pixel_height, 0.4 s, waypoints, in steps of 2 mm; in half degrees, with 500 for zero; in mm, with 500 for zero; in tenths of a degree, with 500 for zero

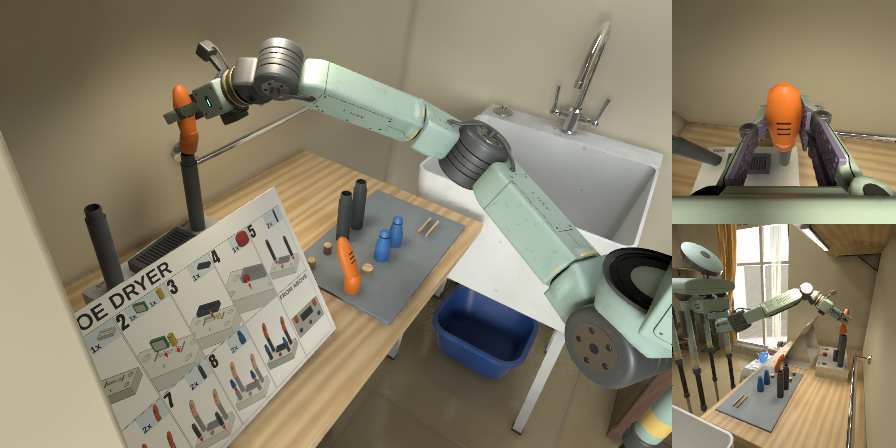R -255 378 804, -76 51 41, 48 1 88, 35. Base. Camera 1514, 4 61 79, 100 -6 0

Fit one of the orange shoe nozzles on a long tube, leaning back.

R183113567501500501465 B500500500
